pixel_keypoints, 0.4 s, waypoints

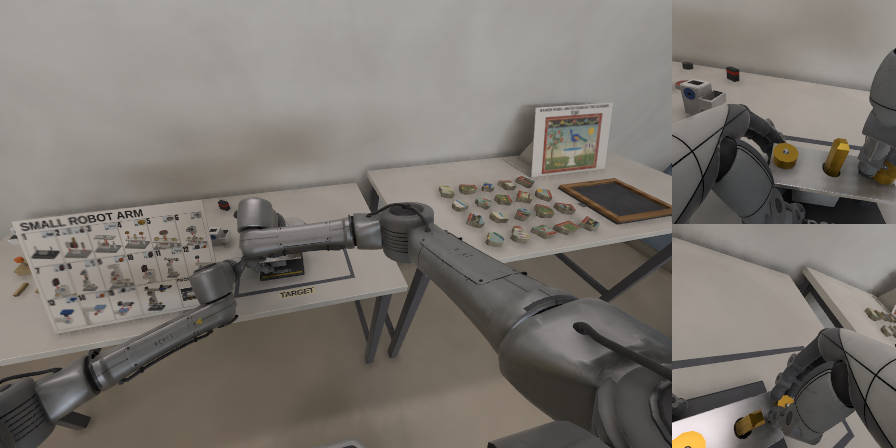R -138 72 770, -1 75 66, 60 -52 60, 12, tips 16 35 133, 24 57 133, 7 70 136, -11 46 60. L -223 119 783, 56 30 77, 52 59 -61, 58, tips 13 -16 134, 25 -90 135, 7 -89 135, -11 -44 70. Base. Camera 637, 0 -75 -66

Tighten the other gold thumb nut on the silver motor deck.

R453489502453538498462527506t499495500i501508502m500504500r500500500 L399545508435571504427542510t500502500i500500500m500499500r500500498 B500499500
